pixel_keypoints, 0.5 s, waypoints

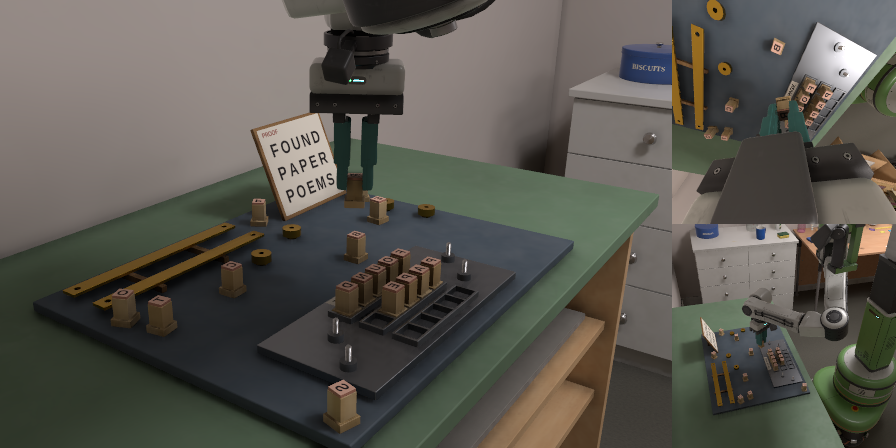R 21 -52 800, -1 93 36, 100 3 -4, 16. Base. Camera 385, 0 -93 -36

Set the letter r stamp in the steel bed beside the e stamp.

R547341371534522384552529371 B500500500
